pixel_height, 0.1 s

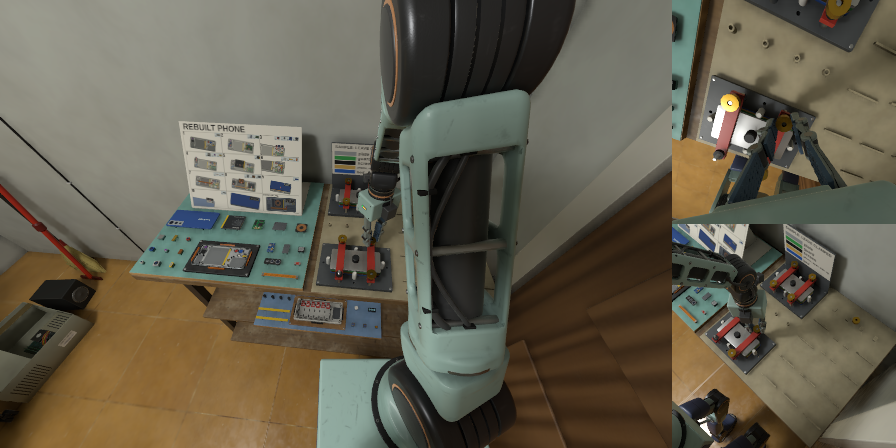R 110 568 441, 0 100 -1, 85 1 53, 26. Base. Head 0 49. Camera 640, 0 75 66, 100 0 0

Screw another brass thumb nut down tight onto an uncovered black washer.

R371236071500492500495 B500500500
